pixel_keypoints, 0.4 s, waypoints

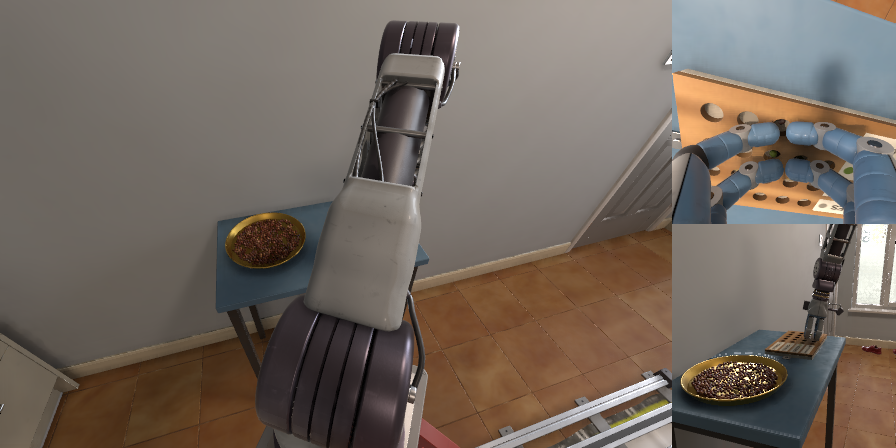R 149 47 982, -11 63 77, -84 35 -40, 5, tips 18 -11 130, 18 10 130, -18 8 131, -18 -9 131. Head -69 42. Camera 707, 0 -75 -66

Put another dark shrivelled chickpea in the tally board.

R551484499546516501538522497t500500500i500501500m500502500r500498500
